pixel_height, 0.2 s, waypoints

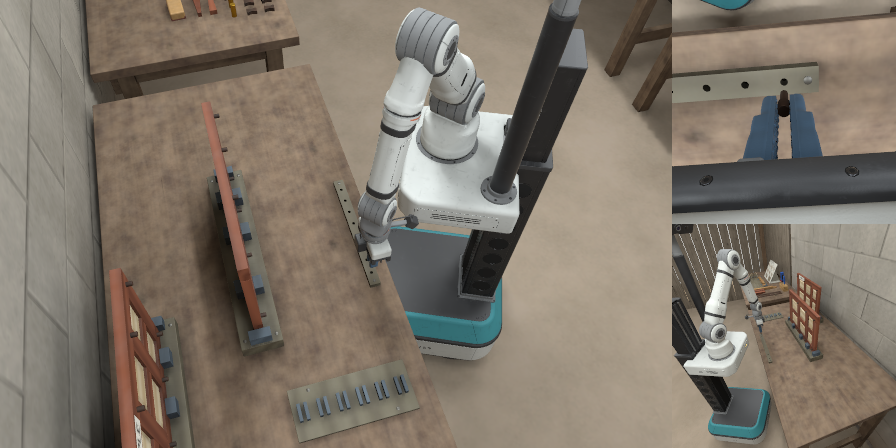R 85 1258 758, 0 100 0, 28 0 -96, 9. Base. Camera 1334, 0 82 57, 100 0 0

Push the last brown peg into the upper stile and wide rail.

R367260089490501506491
